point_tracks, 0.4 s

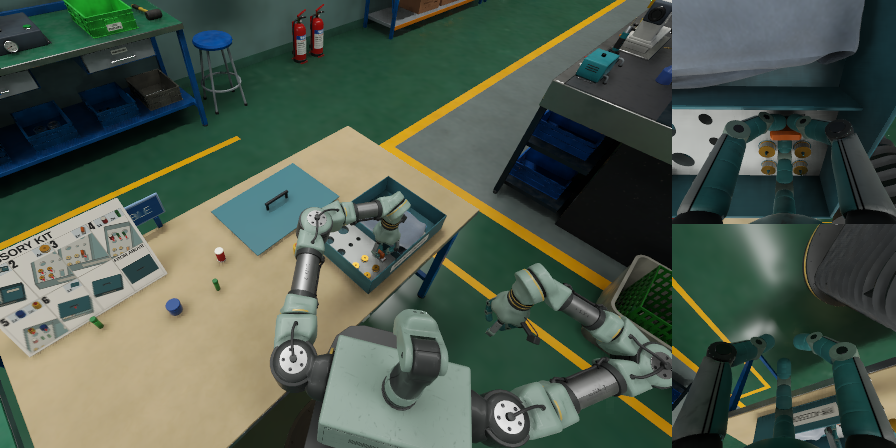R 452 289 982, -5 64 77, -97 -22 11, 27, tips 0 -21 146, 19 11 147, -19 11 147. L 164 100 1253, -9 66 75, 96 25 -11, 11, tips 0 13 145, 8 -1 144, -17 -9 147. Base. Camera 1062, 5 -64 -77
0: (512.3, 305.0, 0.890)
1: (501.8, 326.1, 0.979)
2: (485.1, 322.0, 0.985)
3: (0.000, -0.021, 0.146)
4: (0.019, 0.011, 0.147)
5: (-0.019, 0.011, 0.147)
10: (386.8, 229.0, 1.163)
11: (384.3, 251.5, 1.251)
12: (376.0, 249.2, 1.255)
13: (0.000, 0.013, 0.145)
14: (0.008, -0.001, 0.144)
15: (-0.017, -0.009, 0.147)
base: (0.000, 0.000, 0.000)

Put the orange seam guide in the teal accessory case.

0: (512.3, 305.0, 0.890)
1: (501.8, 326.1, 0.979)
2: (485.0, 322.0, 0.985)
3: (0.000, -0.021, 0.147)
10: (386.4, 230.2, 1.169)
11: (382.5, 252.1, 1.257)
12: (377.2, 250.7, 1.259)
13: (0.000, 0.011, 0.143)
14: (0.003, -0.003, 0.142)
15: (-0.007, -0.002, 0.142)
